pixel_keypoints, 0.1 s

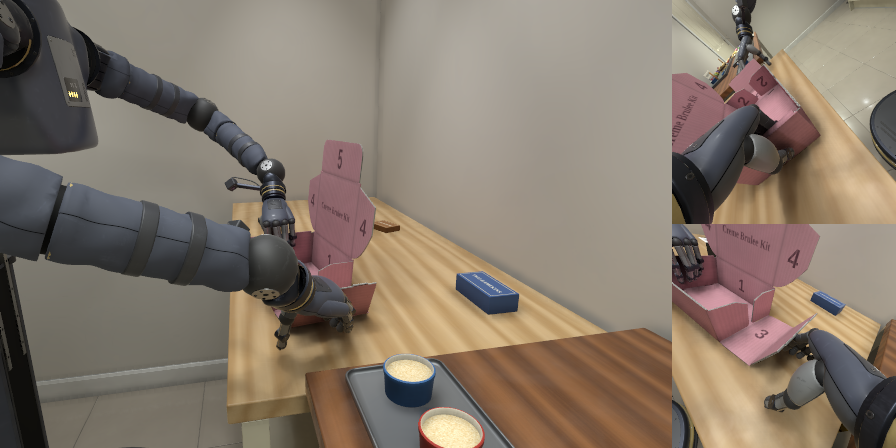R -45 165 674, -18 79 59, 75 -28 60, 80, tips 15 -1 124, 21 94 126, 4 95 125, -12 95 122, -27 93 107. L -153 74 1020, 3 99 13, -23 -12 97, 2, tips 16 -37 123, 21 -55 126, 1 -53 125, -12 -52 121, -29 -50 109. Base. Camera 357, 0 -97 -25

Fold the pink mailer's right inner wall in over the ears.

R473542529442647524488609520t500500500i500500500m500500500r500500500 L433472501435545498436547505t504462478i498528486m504514492r500501499l501501500 B500500500
